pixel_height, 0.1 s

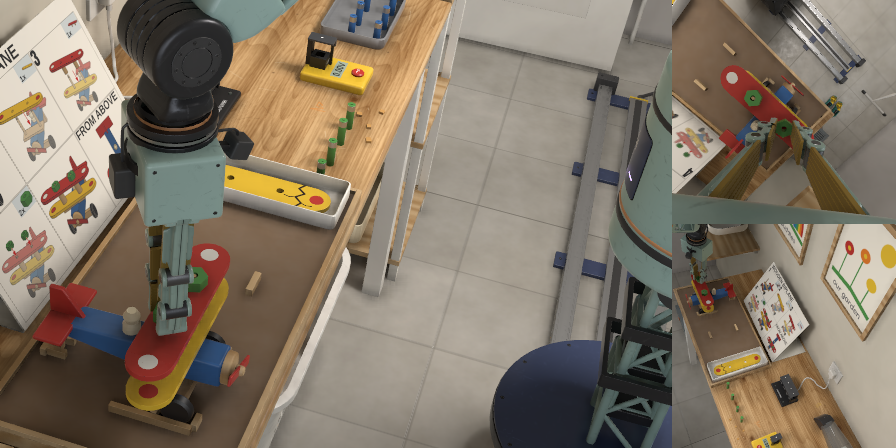R -87 879 921, 0 100 0, 34 0 -94, 28. Camera 1076, 7 63 78, 99 -12 0

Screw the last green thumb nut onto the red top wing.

R166305193500500500488
